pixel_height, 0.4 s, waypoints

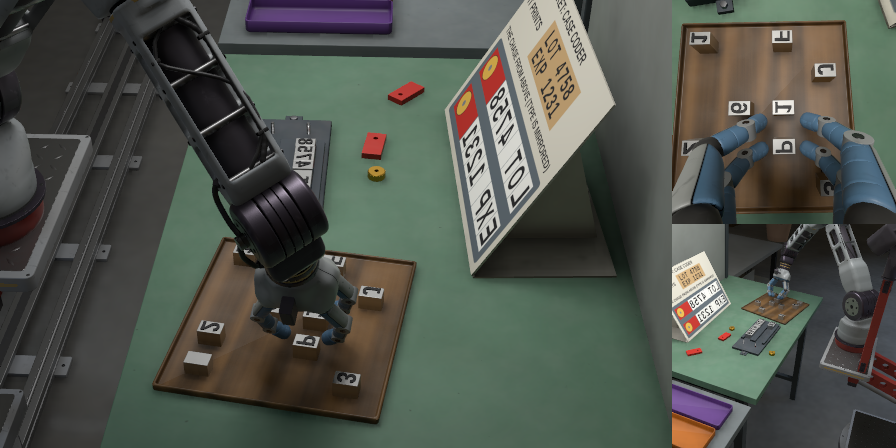R -37 878 971, 9 91 41, 98 -1 -20, 36, tips 18 -26 146, 18 26 146, -18 26 147, -18 -27 146. Camera 927, 0 60 80, 100 1 0

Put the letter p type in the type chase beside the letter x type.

R308324039500500500482t500510499i500488498m500488498r500512498
